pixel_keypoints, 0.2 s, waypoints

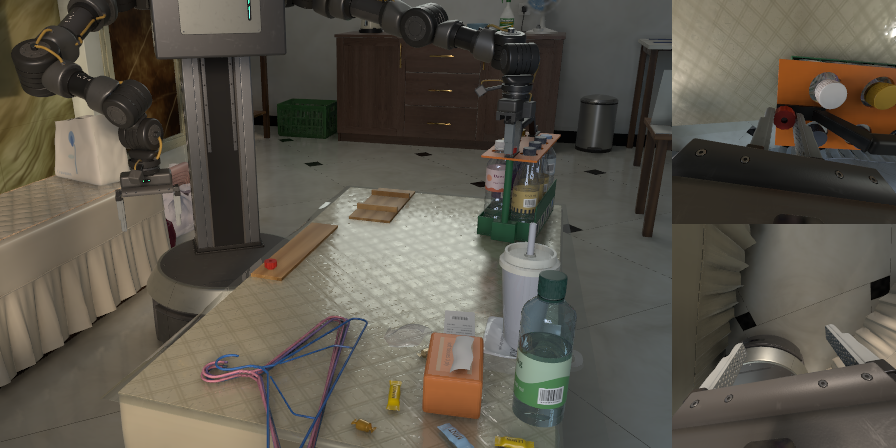R -428 -3 1453, 1 94 34, -96 11 -26, 110. L 425 -185 1515, 1 94 34, 60 -28 75, 27. Base. Camera 584, -1 -94 -34

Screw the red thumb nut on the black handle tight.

R310422500 L678310501679383495668386506 B500500500
